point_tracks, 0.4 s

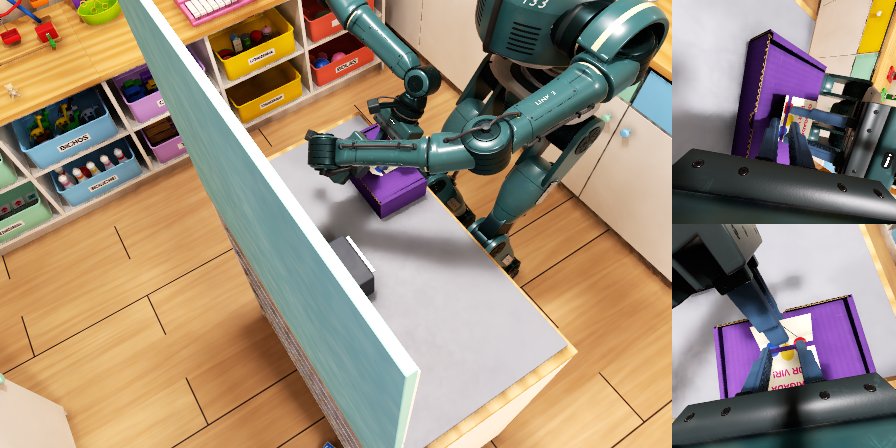R 100 -150 1240, -38 69 61, -51 -71 49, 34. L 72 -140 1222, 46 -1 89, 64 -69 -34, 14. Base. Camera 1859, -6 -53 -85
0: (402.3, 115.3, 1.166)
1: (385.0, 165.5, 1.227)
2: (372.1, 150.1, 1.253)
10: (343.3, 156.1, 1.115)
11: (371.7, 155.8, 1.216)
12: (361.7, 166.7, 1.228)
base: (0.000, 0.000, 0.000)

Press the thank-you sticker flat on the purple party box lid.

0: (399.7, 114.8, 1.161)
1: (382.9, 165.2, 1.222)
2: (370.0, 149.9, 1.248)
10: (340.2, 152.0, 1.059)
11: (368.9, 154.6, 1.163)
12: (357.8, 165.6, 1.173)
